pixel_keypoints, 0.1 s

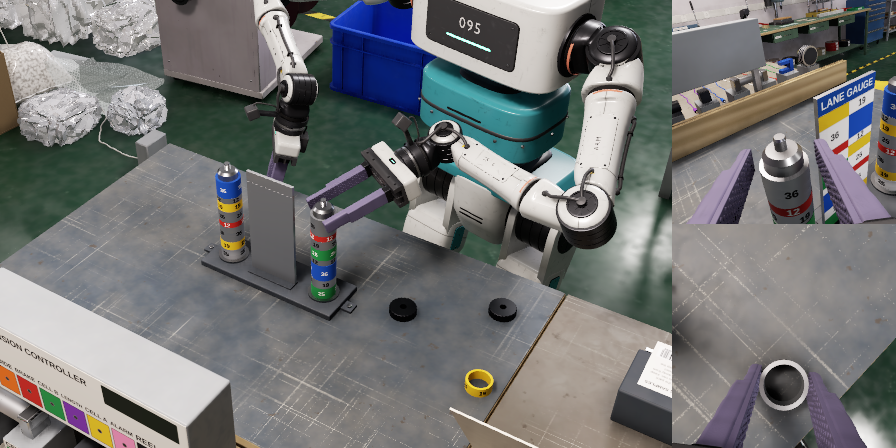R -141 -68 1986, -26 77 58, -8 -61 78, 46. L -24 -20 1626, -86 50 -12, -42 -56 71, 62. Base. Camera 1187, 1 -79 -62

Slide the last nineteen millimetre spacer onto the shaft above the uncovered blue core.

R447379498434460499434436497 L543432500475462501496502499 B500500500
